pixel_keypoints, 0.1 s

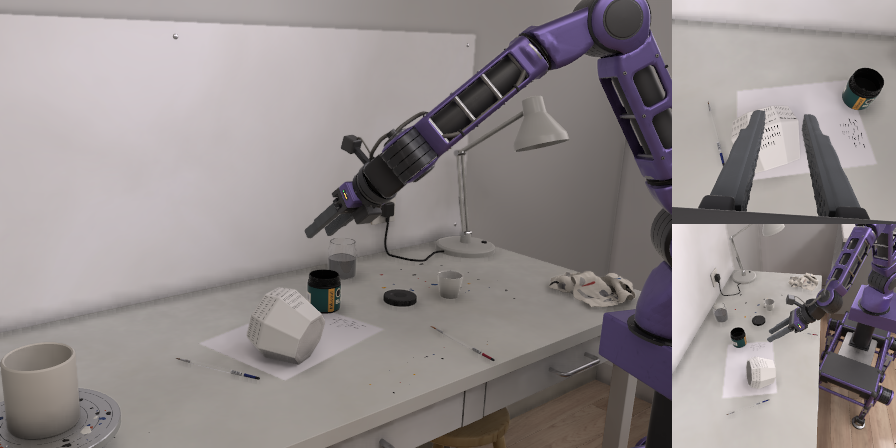R -25 10 1193, -55 46 69, 75 -8 65, 34. Camera 1312, 2 -97 -25

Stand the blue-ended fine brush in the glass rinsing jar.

R504478485451537476474530480
